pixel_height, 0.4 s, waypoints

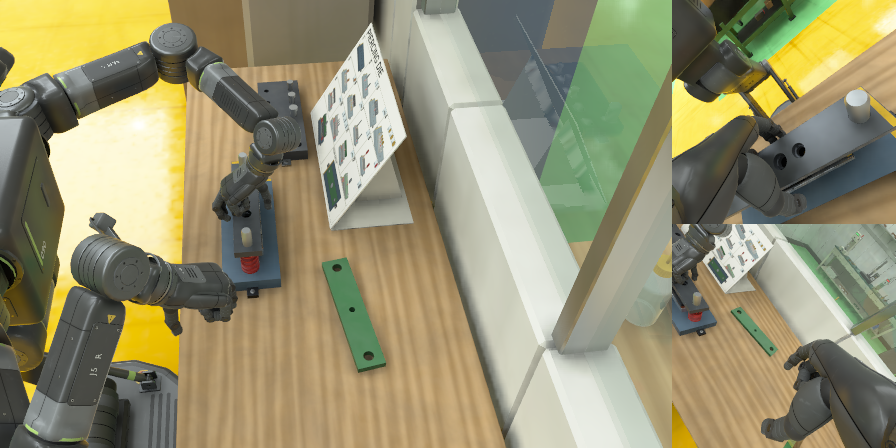R -182 843 582, -1 100 0, 85 1 53, 49, tips 15 3 124, 15 90 125, 6 43 74, -10 40 66, -22 39 60. L -174 1074 1017, 16 99 3, 97 -16 16, 77, tips 15 -4 124, 24 -99 125, 6 -94 125, -10 -41 63, -21 -40 57. Base. Camera 1163, 1 74 67, 100 -1 0

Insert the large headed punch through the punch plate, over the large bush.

R203314321500500500500t500500500i500501500m500500500r500500499l501500500 L247208089500500499491t500499500i500509500m500505500r500500501l500500502 B500500500
